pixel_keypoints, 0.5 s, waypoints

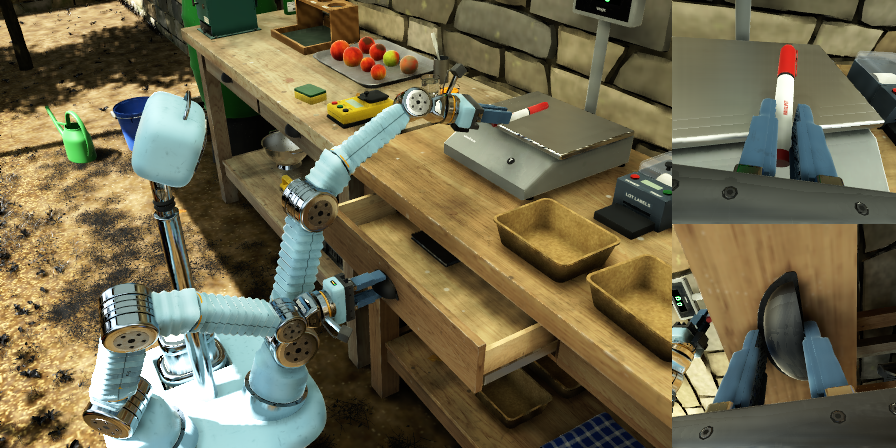R 92 131 1394, 88 -29 37, 6 84 53, 33. L 385 -251 1477, 97 6 25, 18 52 -83, 16. Camera 906, -6 -84 -53

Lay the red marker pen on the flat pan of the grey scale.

R494615499542582506542593493 L638326507687334513680327508
